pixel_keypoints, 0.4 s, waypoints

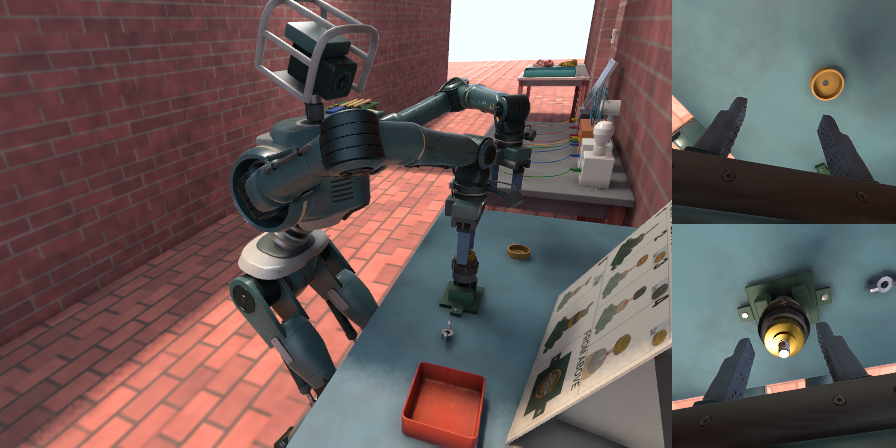R 269 55 877, 5 91 41, -44 39 -81, 61. L 429 -84 1084, 5 91 40, 34 36 -87, 70. Base. Camera 544, -5 -91 -41

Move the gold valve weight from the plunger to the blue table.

R632458500629532482626546519 B500500500
